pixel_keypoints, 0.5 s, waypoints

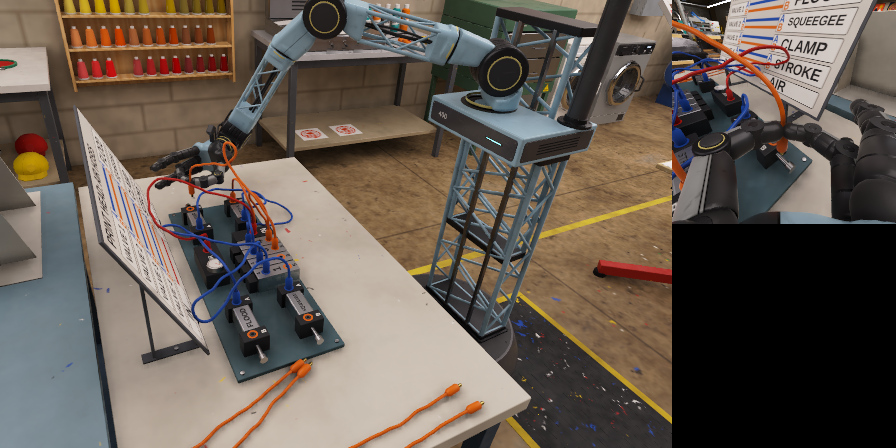R -400 -113 1286, -30 63 -72, -95 -23 20, 0, tips 0 -12 158, 30 94 176, 0 8 160, -30 95 176. Base. Camera 746, 8 -84 -54

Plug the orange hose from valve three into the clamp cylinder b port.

R375413480356450479350448480t500506497i500499501m500491495r500500500 B500500500
